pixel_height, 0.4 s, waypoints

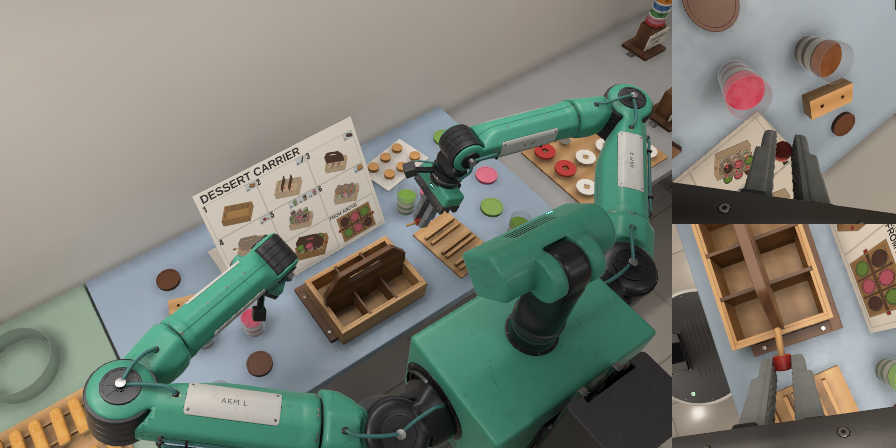R 157 1089 821, -31 94 -14, -41 0 91, 14. L -233 1129 663, -43 89 18, -88 -45 14, 14. Base. Camera 1280, -2 80 60, 100 3 0

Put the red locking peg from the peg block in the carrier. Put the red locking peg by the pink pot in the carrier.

R422240093500483500486 L262291147527555502486 B500500500
